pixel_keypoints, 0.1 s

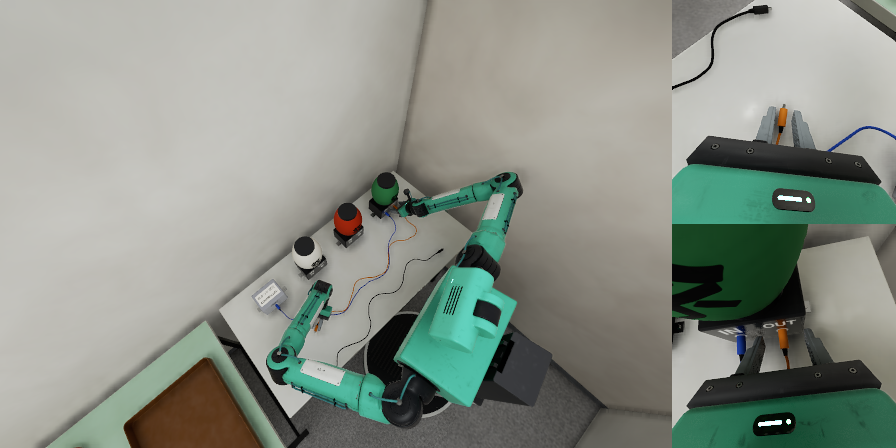R 334 -93 1604, -39 -8 92, 74 -62 26, 58. L -93 479 1357, -16 91 37, -95 -25 20, 24. Base. Camera 2202, -7 -47 -88

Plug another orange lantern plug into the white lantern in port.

R573474500 L483620504 B500500500
